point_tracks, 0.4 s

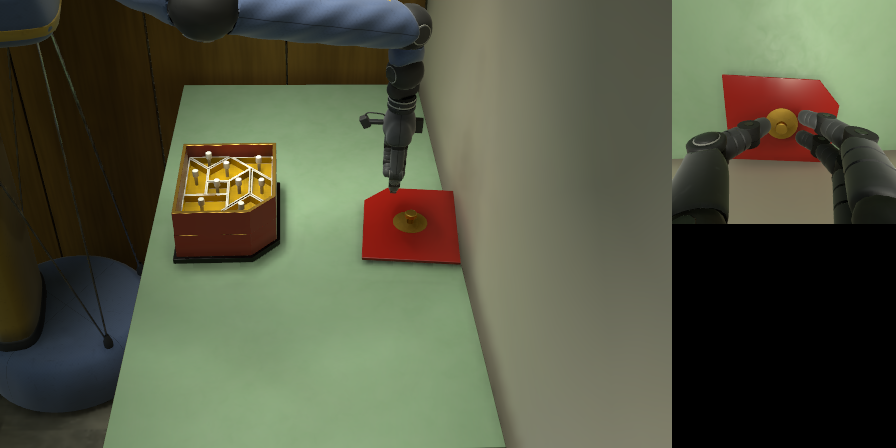R 130 -106 1765, -4 77 63, 6 -63 78, 34, tips 0 -29 176, 15 28 178, -15 27 178. Base. Camera 1955, 2 -78 -62
0: (397.9, 129.9, 1.689)
1: (393.0, 182.7, 1.744)
2: (393.1, 168.6, 1.786)
3: (0.000, -0.029, 0.176)
4: (0.015, 0.028, 0.178)
5: (-0.015, 0.027, 0.178)
base: (0.000, 0.000, 0.000)

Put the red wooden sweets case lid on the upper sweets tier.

0: (427.4, 137.4, 1.704)
1: (422.7, 189.7, 1.758)
2: (422.1, 175.9, 1.799)
